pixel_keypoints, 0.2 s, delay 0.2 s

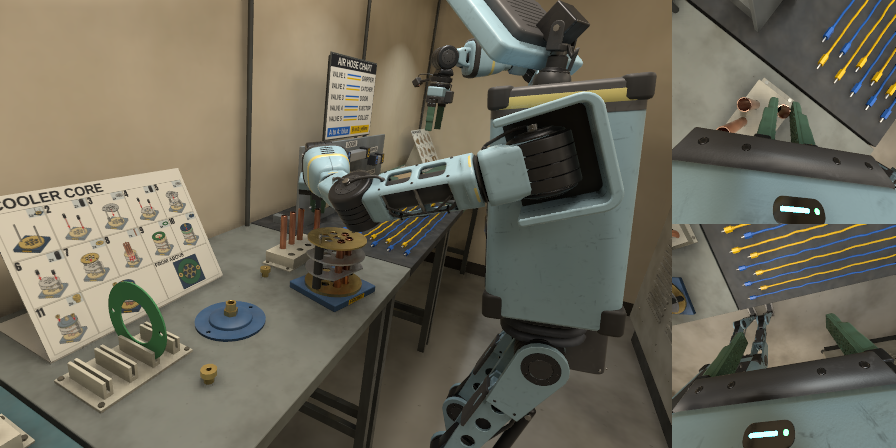R 320 -321 1296, -9 94 32, 46 -25 85, 110. L -55 -49 1215, -5 66 75, 100 9 -2, 18. Base. Camera 493, 9 -94 -32

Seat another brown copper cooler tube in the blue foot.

R602296500 L484390477487439479478438479 B500500500
